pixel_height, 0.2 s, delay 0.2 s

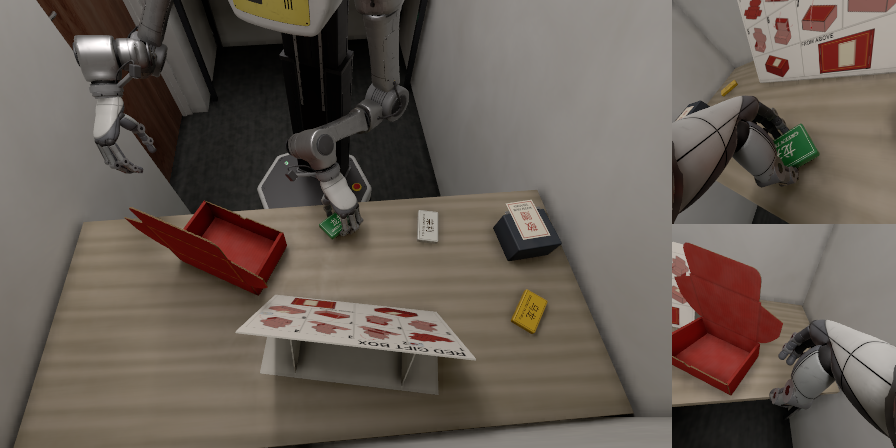R -479 670 559, 32 94 -11, -35 1 -94, 49, tips 13 18 134, 25 84 136, 6 83 135, -11 84 131. L -4 851 476, -6 100 -5, -67 0 74, 53, tips 13 -15 134, 25 -84 135, 7 -85 135, -11 -85 131. Base. Camera 899, -1 88 48, 100 1 0

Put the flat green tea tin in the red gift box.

R143157229500500500501t499500500i500500500m500500500r500500500 L336221052500500500485t501482497i499509499m500506499r500502500 B500500500
